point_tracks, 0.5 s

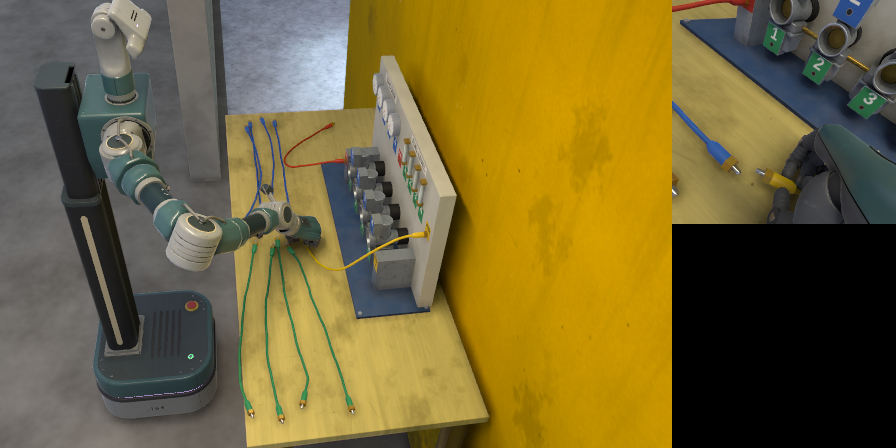R -97 47 1850, -16 56 82, 90 -26 35, 2, tips 18 33 106, 19 58 107, 7 43 74, -10 40 66, -21 40 59. Base. Camera 1295, 5 -73 -68
0: (305.9, 215.8, 1.752)
1: (297.0, 240.8, 1.846)
2: (304.2, 238.7, 1.853)
3: (0.018, 0.033, 0.106)
4: (0.019, 0.058, 0.107)
5: (0.007, 0.043, 0.074)
6: (-0.010, 0.040, 0.066)
7: (-0.021, 0.040, 0.059)
base: (0.000, 0.000, 0.000)

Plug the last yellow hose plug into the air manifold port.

0: (305.8, 215.9, 1.752)
1: (297.3, 240.7, 1.846)
2: (303.8, 238.8, 1.853)
3: (0.020, 0.055, 0.094)
4: (0.023, 0.038, 0.095)
5: (0.007, 0.043, 0.068)
6: (-0.010, 0.040, 0.060)
7: (-0.020, 0.041, 0.055)
base: (0.000, 0.000, 0.001)
